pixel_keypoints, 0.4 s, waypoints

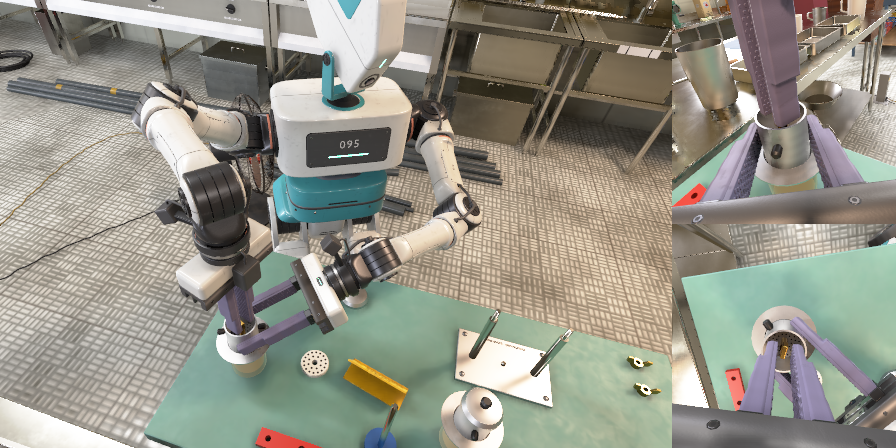R -152 151 635, -5 72 69, 55 -56 62, 16. L -155 177 660, -89 45 -8, -39 -65 65, 51. Base. Camera 699, 5 -72 -69

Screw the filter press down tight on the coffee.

R393562489405649488402621492 L470608500402637493410679507 B500500500
